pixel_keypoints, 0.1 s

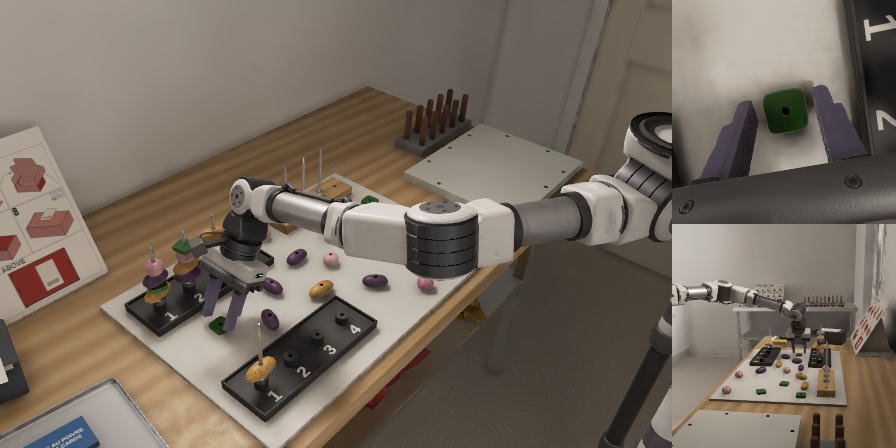R -204 161 1108, -31 92 25, -78 -40 48, 43. Base. Camera 1643, 5 -81 -58

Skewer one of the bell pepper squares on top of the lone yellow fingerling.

R401549504395653505373629503 B500500500
